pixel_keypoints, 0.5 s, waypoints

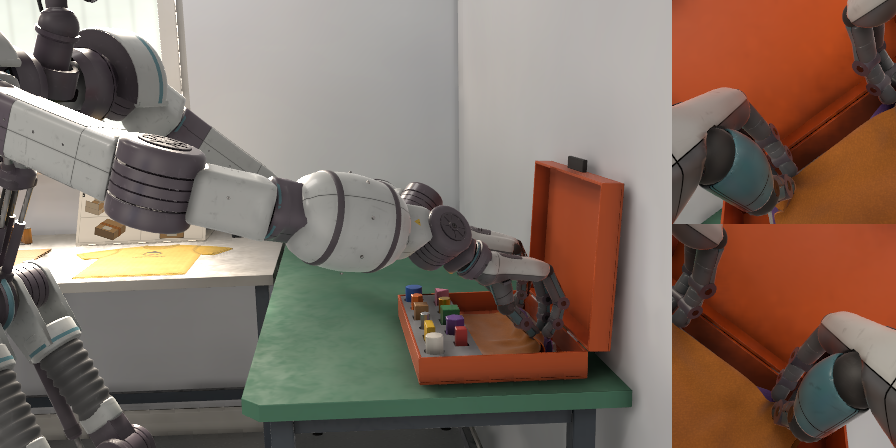R 340 174 1225, 36 91 23, 91 -39 11, 0, tips 22 49 152, 30 68 154, 6 67 153. L 338 143 1390, 36 93 11, -92 33 21, 0, tips 21 -51 152, 30 -67 154, 6 -65 153. Camera 461, -4 -98 -18

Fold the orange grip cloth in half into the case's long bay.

R682562501699659501709652501t500506498i500494498m500499499 L656527501673614501683610501t502493498i500506498m500500500
